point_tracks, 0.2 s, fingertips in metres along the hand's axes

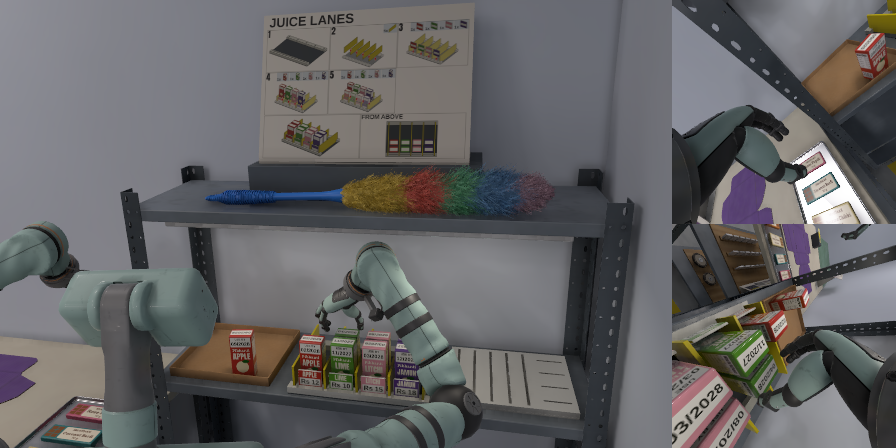R 15 214 1162, 20 71 67, -97 3 25, 58, tips 13 4 105, 18 75 106, 3 75 106. L -467 180 1063, 4 96 29, -12 29 -95, 48, tips 12 -9 104, 17 -70 105, 4 -70 105. Base. Camera 648, -4 -96 -29
0: (330.7, 288.6, 1.081)
1: (360.5, 324.8, 1.152)
2: (324.3, 324.4, 1.171)
3 thumb: (0.013, 0.004, 0.105)
4 index: (0.018, 0.075, 0.106)
5 middle: (0.003, 0.075, 0.106)
10: (82.1, 258.0, 1.029)
11: (82.8, 324.7, 1.031)
12: (101.8, 308.9, 1.095)
13 thumb: (0.012, -0.009, 0.104)
14 index: (0.017, -0.070, 0.105)
15 middle: (0.004, -0.070, 0.105)
base: (0.000, 0.000, 0.000)

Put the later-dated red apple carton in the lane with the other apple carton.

0: (321.2, 288.5, 1.079)
1: (352.2, 323.2, 1.154)
2: (313.0, 322.5, 1.173)
3 thumb: (0.013, 0.000, 0.104)
4 index: (0.018, 0.078, 0.106)
5 middle: (0.003, 0.078, 0.106)
10: (82.0, 258.1, 1.030)
11: (82.8, 324.7, 1.032)
12: (101.8, 308.9, 1.096)
